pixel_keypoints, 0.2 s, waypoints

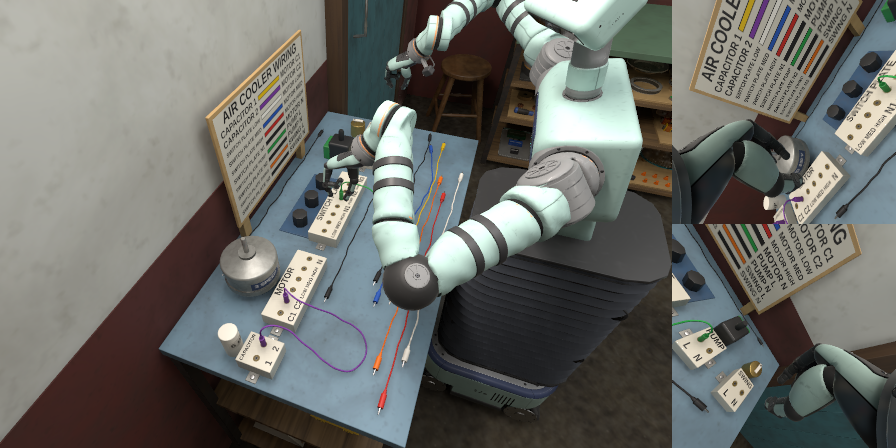R 179 -404 1176, 11 47 87, -94 -25 25, 12, tips 12 22 104, 13 57 105, 5 36 62. L 5 -64 868, -8 83 55, 93 25 -25, 12, tips 12 -22 104, 13 -57 105, 5 -36 62. Base. Camera 1581, -2 -68 -74

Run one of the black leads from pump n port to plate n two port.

R560240501564294501553291501t500500500i500500500m500500500 L506376499507457500495453499t500500500i500500500m500500500 B500500500
